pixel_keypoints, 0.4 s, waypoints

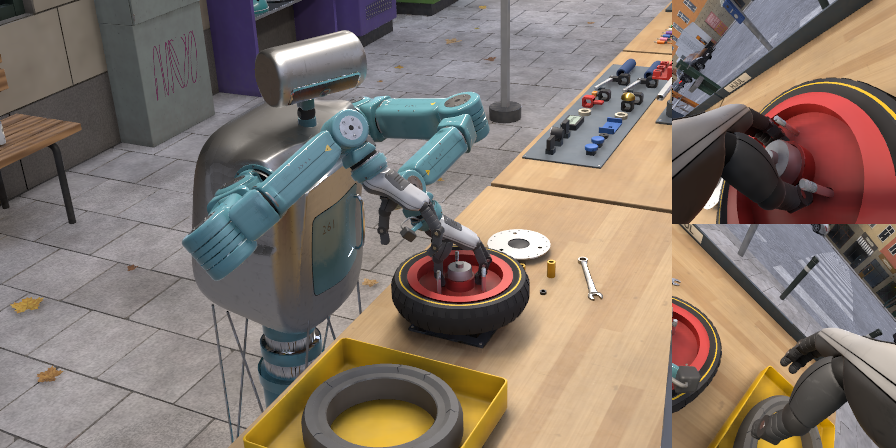R 126 31 1617, 7 89 44, 88 15 -45, 75, tips 15 2 124, 21 92 125, 4 92 125. L 245 107 1842, 8 89 45, -100 9 -1, 57, tips 16 -10 124, 22 -81 125, 4 -81 125. Base. Camera 1020, -8 -90 -44

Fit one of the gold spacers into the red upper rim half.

R569431500548519499596531501t500500500i500501500m500500500 L622499500601582500644577500t500503500i499495500m500495500 B500500500
